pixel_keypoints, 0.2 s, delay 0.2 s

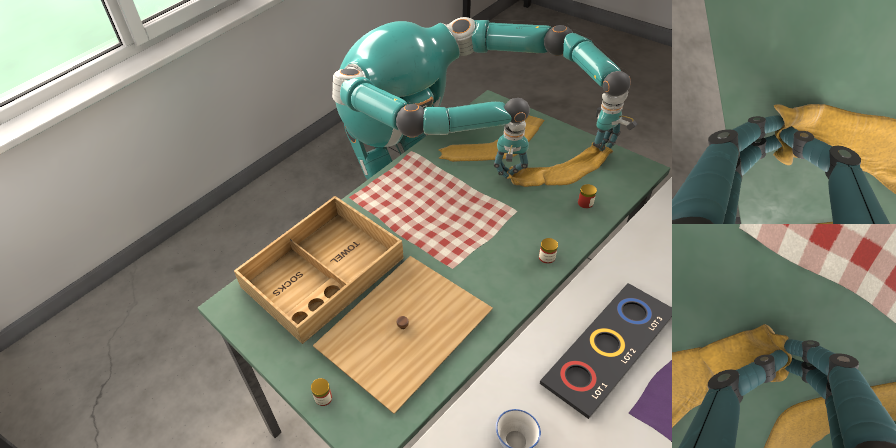R 548 -164 1892, 12 69 71, -95 -13 29, 0, tips 0 -5 141, 12 8 145, -12 7 144. L 852 -245 1911, 15 70 70, -76 53 -37, 0, tips 0 5 141, 12 -8 144, -12 -7 144. Base. Camera 1368, -13 -68 -72

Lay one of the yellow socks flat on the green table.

R677359473678408471671407471t500516491i500484492m500485492 L775314479767366476771362477t500484491i500517492m500516493 B500500500
